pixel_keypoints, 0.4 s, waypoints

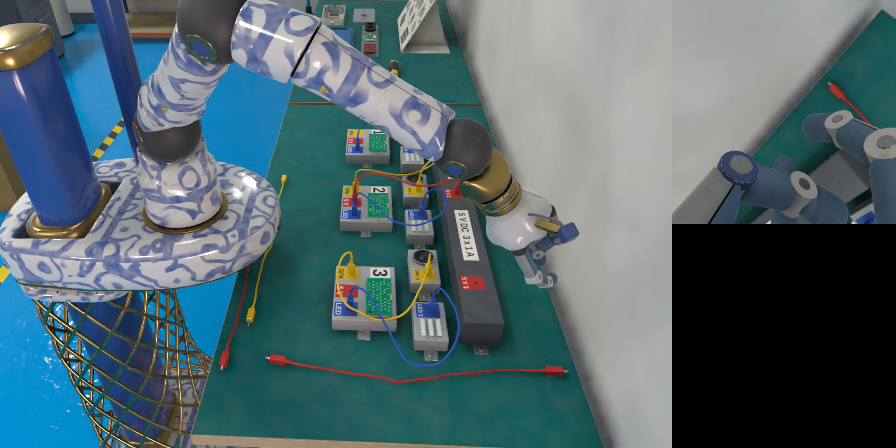R 312 56 793, 63 58 51, -77 54 34, 34, tips 0 29 102, 20 12 146, -20 11 146. Base. Camera 780, -2 -80 -61

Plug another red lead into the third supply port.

R657610626t500500499i500500500m499500500
